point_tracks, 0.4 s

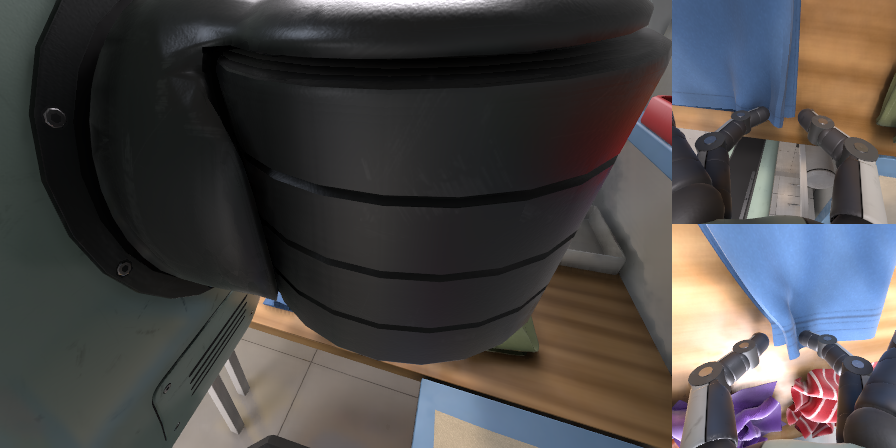R 48 -22 806, -15 75 64, -94 -31 15, 29, tips 0 -24 145, 23 103 129, 0 22 147, -23 102 130. L 29 162 559, -5 85 53, 95 21 -25, 27, tips 0 23 145, 23 -101 130, 0 -22 146, -23 -102 130. Base. Camera 482, -5 -81 -58
0: (362.5, 175.8, 0.730)
1: (361.9, 217.5, 0.803)
2: (344.4, 211.9, 0.810)
3: (0.000, -0.024, 0.145)
4: (0.023, 0.103, 0.129)
5: (0.000, 0.022, 0.147)
6: (-0.023, 0.102, 0.130)
10: (356.3, 260.2, 0.495)
11: (363.3, 315.2, 0.553)
12: (338.4, 307.9, 0.565)
13: (0.000, 0.023, 0.145)
14: (0.023, -0.101, 0.130)
15: (0.000, -0.022, 0.146)
16: (-0.023, -0.102, 0.130)
base: (0.000, 0.000, 0.000)

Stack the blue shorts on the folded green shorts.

0: (360.8, 174.6, 0.730)
1: (362.1, 216.7, 0.801)
2: (345.0, 211.8, 0.810)
4: (0.023, 0.102, 0.129)
6: (-0.023, 0.103, 0.129)
10: (356.8, 259.5, 0.495)
11: (363.4, 314.5, 0.553)
12: (339.2, 307.4, 0.564)
13: (0.000, 0.023, 0.144)
14: (0.023, -0.102, 0.129)
16: (-0.023, -0.103, 0.129)
